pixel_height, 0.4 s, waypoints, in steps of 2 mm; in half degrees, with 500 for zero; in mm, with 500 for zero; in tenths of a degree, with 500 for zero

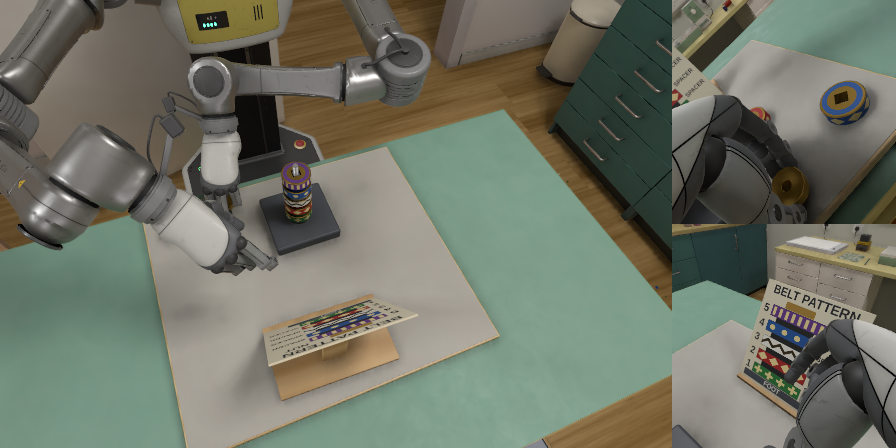R -103 567 325, 39 85 34, 64 1 -77, 43, tips 12 10 131, 16 92 132, 7 47 80, -11 43 71. L -200 713 496, 0 100 0, -9 0 100, 31, tips 14 -25 134, 26 -73 135, 7 -73 135, -11 -43 71. Base. Camera 1561, 2 84 53, 100 -3 0

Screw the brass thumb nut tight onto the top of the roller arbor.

R254241497500500500501t499500500i500500500m500500500r500500500 L221197431500500501483t502474493i498514496m500513496r500500496 B500500500
